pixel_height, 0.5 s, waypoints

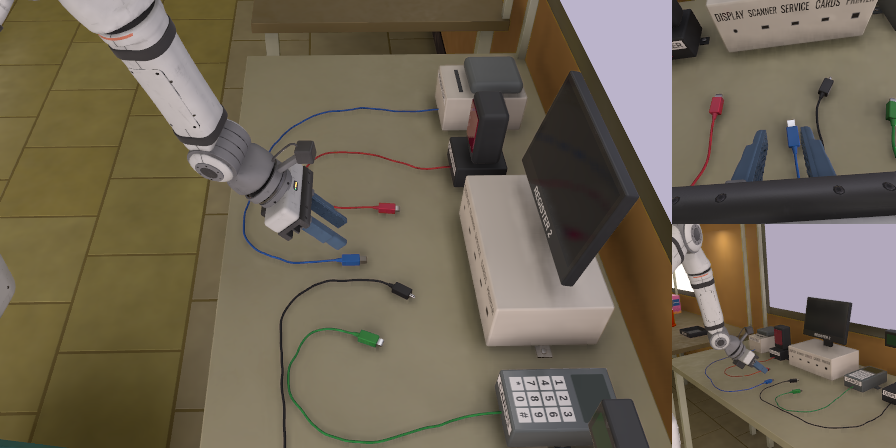R 3 753 698, 71 70 -1, -2 0 -100, 34. Camera 814, 0 73 69, 100 0 0

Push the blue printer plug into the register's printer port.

R344240047500498500500
